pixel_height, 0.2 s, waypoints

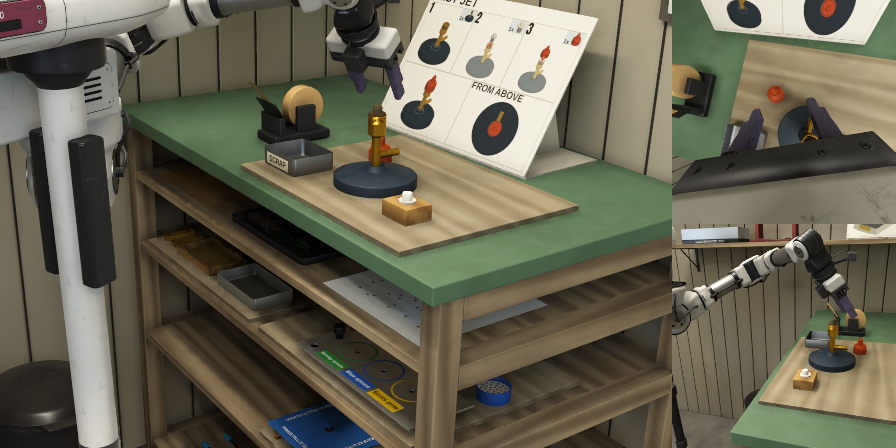R 79 396 1621, 29 83 47, 85 0 -53, 62. Base. Camera 556, 1 37 93, 100 -2 0

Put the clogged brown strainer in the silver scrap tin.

R378081178515525488484 B500500500
